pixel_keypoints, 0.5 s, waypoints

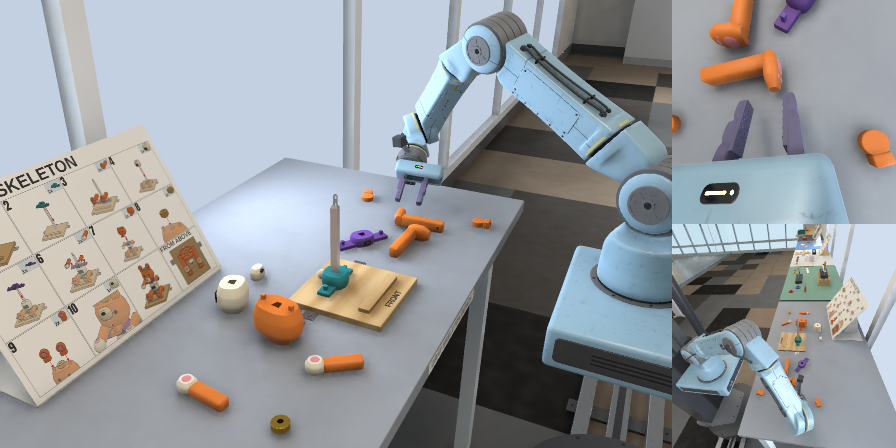R 146 -62 1385, -29 85 -44, -95 -18 27, 36. Camera 599, 0 -90 -44

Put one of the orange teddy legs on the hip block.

R573417485
